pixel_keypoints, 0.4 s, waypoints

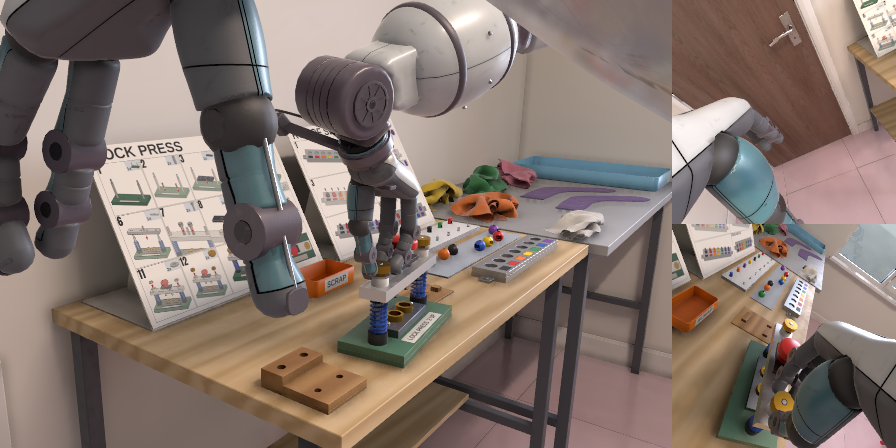R 59 50 827, -3 97 26, 63 -18 75, 19, tips 23 38 152, 34 78 155, 9 77 154. L -87 12 280, -1 97 24, 88 13 -45, 119, tips 22 14 152, 30 -130 154, 6 -130 154. Base. Camera 387, 2 -97 -24

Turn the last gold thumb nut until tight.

R546426500539565493547550506t499498500i499500500m500502500 L291129501435574501208507501 B500500500
